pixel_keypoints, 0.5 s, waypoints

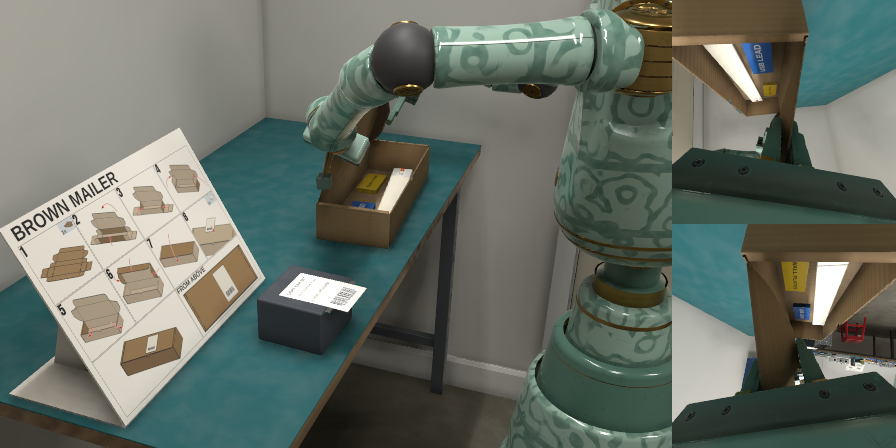R 100 -243 1728, -43 80 -42, 90 42 -11, 35. L 9 -136 1489, 8 14 99, -89 -43 13, 9. Base. Camera 688, 1 -90 -43

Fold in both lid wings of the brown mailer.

R578289499541334500558352502 L501385497497398497505406499 B500500500
